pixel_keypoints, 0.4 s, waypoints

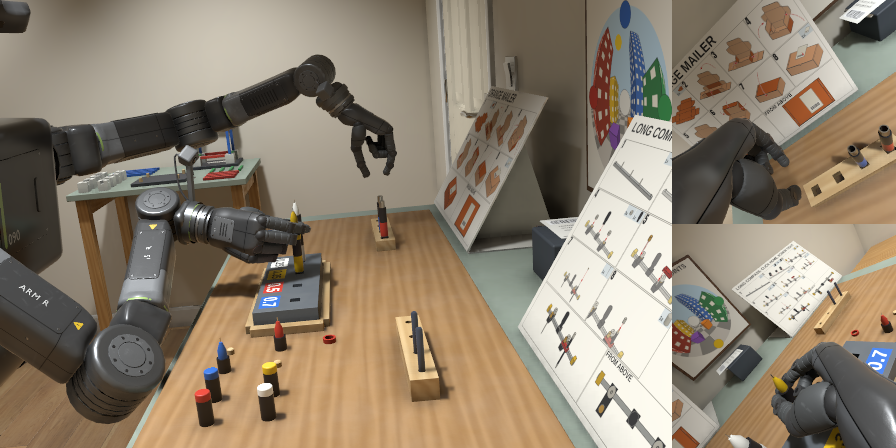R -56 8 1068, 88 9 46, 44 17 -88, 0, tips 18 43 121, 18 57 124, 6 43 80, -10 41 58, -21 41 52. L 81 -109 1365, 9 97 24, -100 9 2, 13, tips 15 -27 125, 15 -67 125, 6 -43 74, -10 -40 66, -21 -39 60. Base. Camera 371, -10 -97 -24

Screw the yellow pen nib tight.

R392496499459504507468509495t497482503i498510502m500501495r500500504l501498503 L534328500533419500546417500t500500500i500501500m500500500r500499499l500500499 B500500500
